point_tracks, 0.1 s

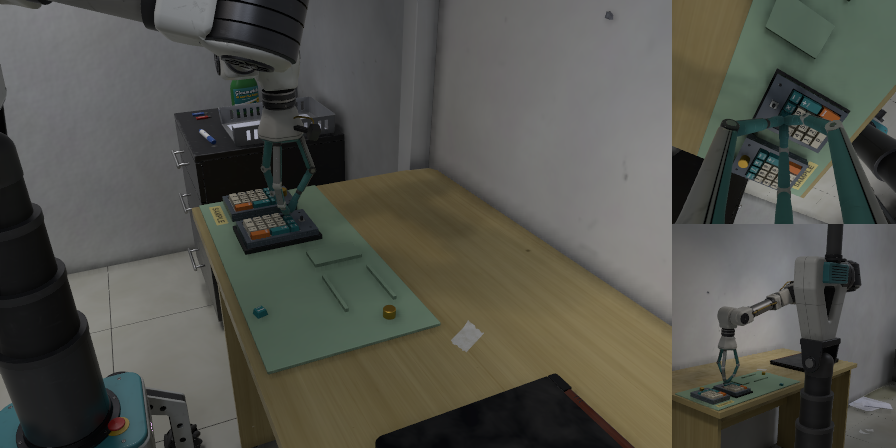R -97 -32 1077, 2 88 47, -94 18 -30, 0, tips 0 -6 199, 5 3 199, -5 3 200. Base. Camera 528, -2 -88 -47
0: (281.6, 148.6, 1.020)
1: (290.6, 205.6, 1.080)
2: (280.8, 207.3, 1.074)
3: (0.000, -0.006, 0.199)
4: (0.005, 0.003, 0.199)
5: (-0.005, 0.003, 0.200)
base: (0.000, 0.000, 0.000)

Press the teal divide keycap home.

0: (282.8, 153.0, 1.022)
1: (291.8, 209.7, 1.082)
2: (282.0, 211.5, 1.076)
3: (0.000, -0.001, 0.198)
4: (-0.001, -0.001, 0.197)
5: (0.001, -0.001, 0.197)
